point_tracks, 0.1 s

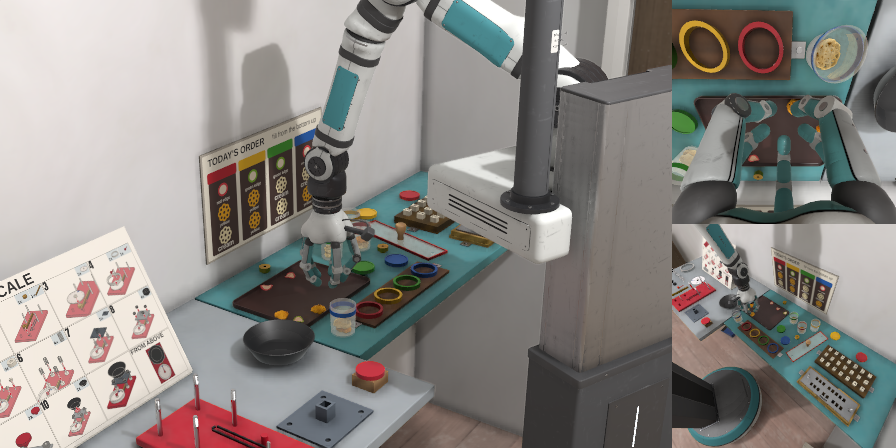R -16 107 1999, 1 92 39, -100 2 -2, 39, tips 0 -28 147, 25 -8 147, 16 22 147, -16 22 147, -26 -8 146. Base. Camera 971, -1 -92 -40
0: (326.4, 221.3, 1.951)
1: (341.3, 274.5, 1.999)
2: (313.0, 275.1, 1.998)
3: (0.000, -0.028, 0.147)
4: (0.025, -0.008, 0.147)
5: (0.016, 0.022, 0.147)
6: (-0.016, 0.022, 0.147)
7: (-0.026, -0.008, 0.146)
base: (0.000, 0.000, 0.000)

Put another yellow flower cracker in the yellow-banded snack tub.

0: (330.4, 230.3, 1.964)
1: (345.1, 283.0, 2.012)
2: (316.8, 283.5, 2.011)
4: (0.026, -0.008, 0.147)
5: (0.016, 0.021, 0.146)
6: (-0.016, 0.023, 0.147)
7: (-0.026, -0.008, 0.147)
